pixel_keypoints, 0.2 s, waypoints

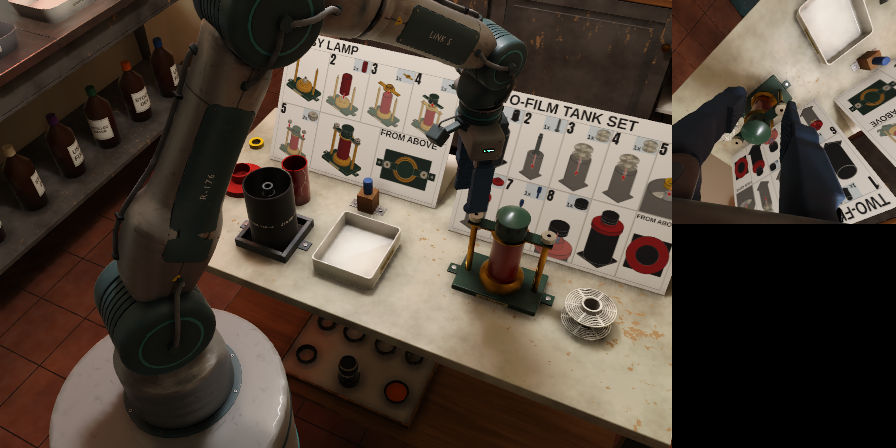R 217 -66 1054, 2 68 74, -14 -73 67, 46. Base. Camera 945, -5 -71 -70

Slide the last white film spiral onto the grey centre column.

R675362479667469481657427482 B500500500
